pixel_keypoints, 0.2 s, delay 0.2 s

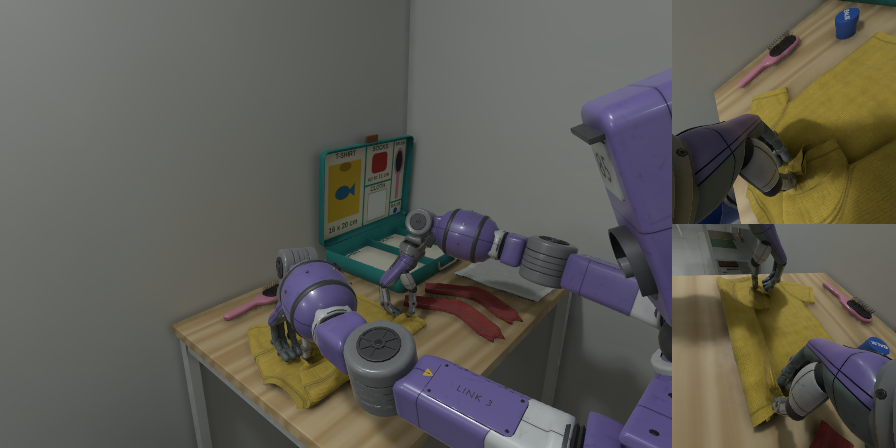R 168 214 1047, 29 96 4, -95 29 11, 18, tips 15 30 124, 21 63 125, 4 63 125, -12 64 122. L -74 272 902, 26 96 8, 62 -10 -78, 19, tips 15 -30 124, 21 -64 125, 4 -64 125, -12 -64 122. Base. Camera 581, -2 -94 -33

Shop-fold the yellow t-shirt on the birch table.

R552553497571619509549624510t500491500i500509500m500509500r500509500 L448603501466686505452678516t500508500i500492500m500492500r500492500 B500500500
